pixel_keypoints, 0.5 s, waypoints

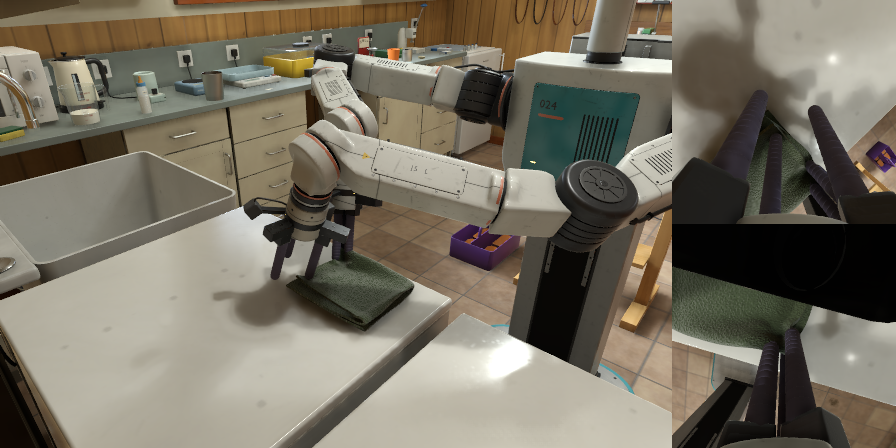R 13 61 885, -5 99 16, -95 0 -31, 10. L -83 78 837, -25 75 61, -24 -66 71, 57. Camera 488, -2 -89 -46

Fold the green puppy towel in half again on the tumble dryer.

R509454500512545499499545501 L460494485443546487450592485
